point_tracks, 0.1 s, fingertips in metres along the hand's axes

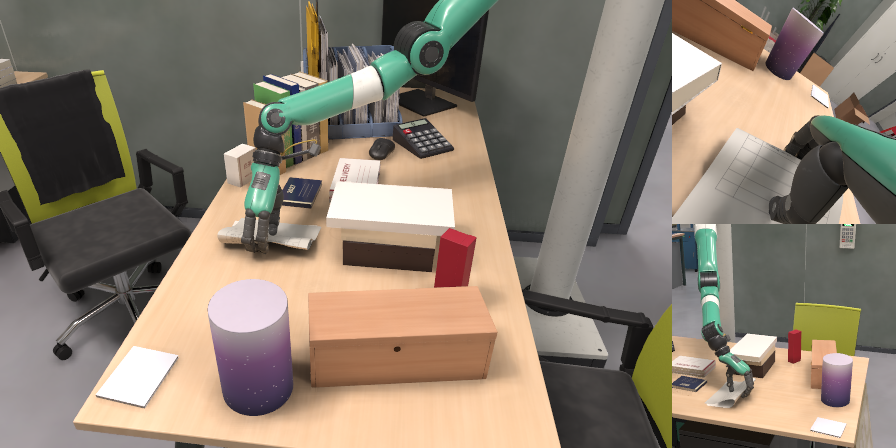R -159 30 1215, -3 79 61, -30 58 -76, 46, tips 22 25 153, 30 91 154, 6 91 154. Camera 1452, 0 -83 -55
0: (262.9, 193.3, 1.142)
1: (271.4, 227.9, 1.240)
2: (260.0, 244.9, 1.190)
3 thumb: (0.022, 0.025, 0.153)
4 index: (0.030, 0.091, 0.154)
5 middle: (0.006, 0.091, 0.154)

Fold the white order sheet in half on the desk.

0: (263.9, 193.1, 1.144)
1: (271.8, 228.8, 1.242)
2: (258.8, 246.6, 1.184)
3 thumb: (0.021, 0.022, 0.153)
4 index: (0.030, 0.095, 0.154)
5 middle: (0.006, 0.095, 0.154)
